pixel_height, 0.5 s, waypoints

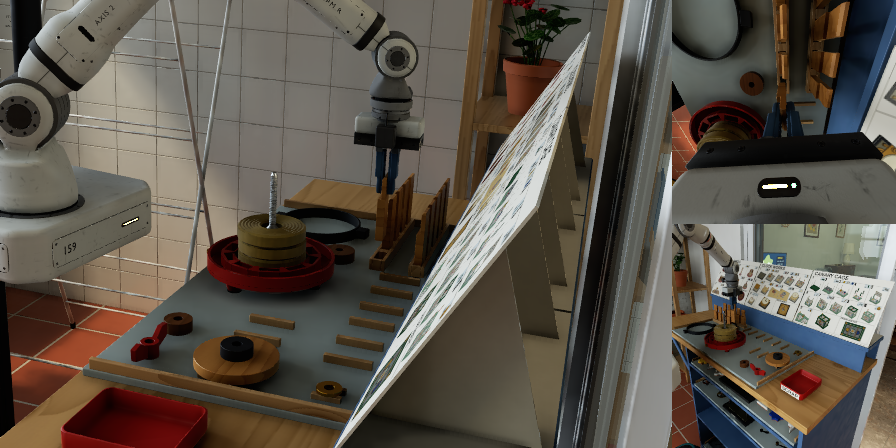R 111 444 1478, 1 100 0, 97 -1 -23, 7. Base. Camera 604, 2 33 94, 100 -6 0

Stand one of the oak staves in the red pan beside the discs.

R369159213499407500493 B500500500
